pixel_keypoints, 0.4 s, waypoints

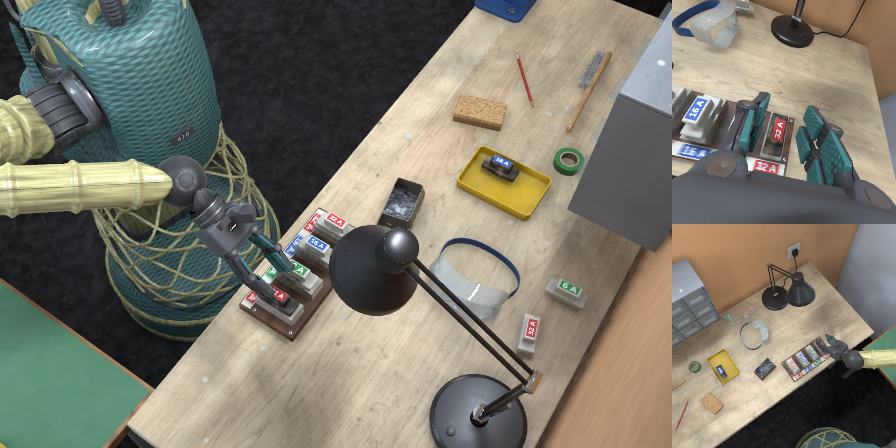R -115 92 1283, 63 71 32, -56 70 -43, 46. Camera 2148, -3 -53 -85

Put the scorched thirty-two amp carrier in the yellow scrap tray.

R398530525453578524432619524
